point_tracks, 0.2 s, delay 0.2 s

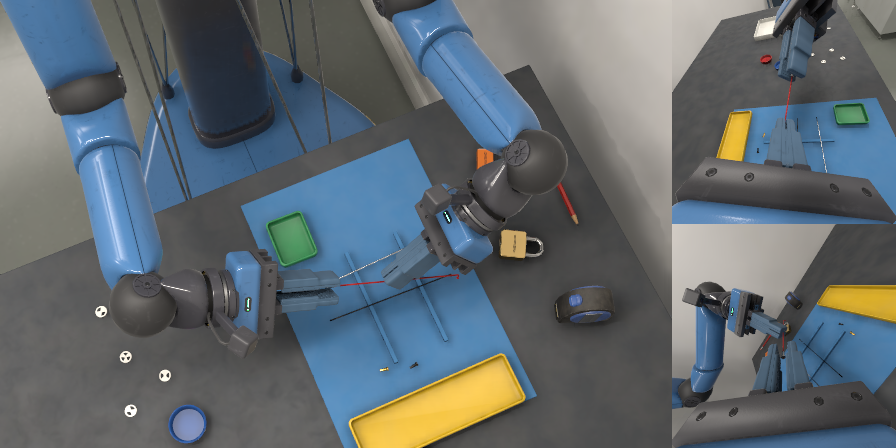R -11 78 1176, 92 -6 38, -8 94 34, 13. L 75 64 1204, -68 60 41, -29 -74 60, 1. Base. Camera 2153, 0 -33 -95
0: (230.4, 295.4, 1.130)
1: (326.6, 274.6, 1.170)
2: (324.5, 299.3, 1.181)
10: (466.8, 215.9, 1.154)
11: (392.9, 268.1, 1.210)
12: (398.4, 280.9, 1.198)
base: (0.000, 0.000, 0.000)

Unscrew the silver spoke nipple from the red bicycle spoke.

0: (230.4, 294.8, 1.129)
1: (327.2, 280.4, 1.170)
2: (324.1, 292.8, 1.181)
10: (466.8, 215.9, 1.154)
11: (393.0, 268.3, 1.210)
12: (398.4, 280.8, 1.198)
